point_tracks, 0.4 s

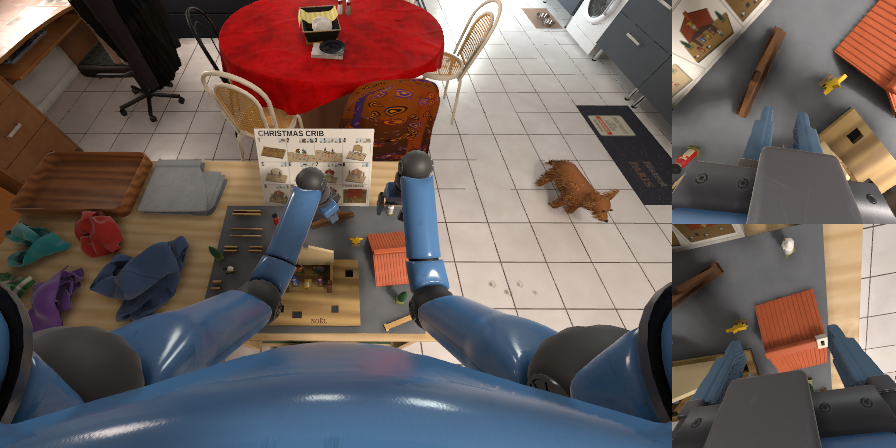R 186 -44 834, 0 41 91, 100 0 0, 94. L -17 -29 895, 21 36 91, 60 69 -41, 26. Base. Head 0 60. Camera 910, 0 -50 -87
0: (404.0, 188.6, 0.725)
1: (376.5, 208.9, 0.834)
2: (413.2, 208.9, 0.835)
10: (320.7, 198.4, 0.786)
11: (334.0, 219.1, 0.886)
12: (325.9, 209.8, 0.905)
base: (0.000, 0.000, 0.000)
head: (-0.001, 1.046)

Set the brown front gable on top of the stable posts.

10: (318.5, 191.3, 0.856)
11: (333.1, 212.4, 0.950)
12: (328.7, 202.3, 0.972)
